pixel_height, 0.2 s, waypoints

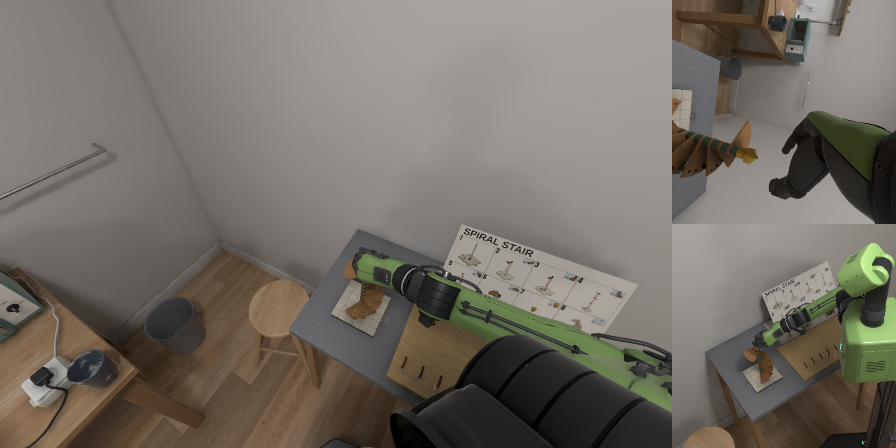R 87 550 416, 3 47 88, -100 1 3, 26, tips 15 18 125, 15 75 126, 6 43 74, -10 40 66. Base. Head -29 46. Camera 844, 0 72 70, 100 0 0

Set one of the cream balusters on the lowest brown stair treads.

R372263279491501507483t500511500i500489500m500500499r500500499 B500500500
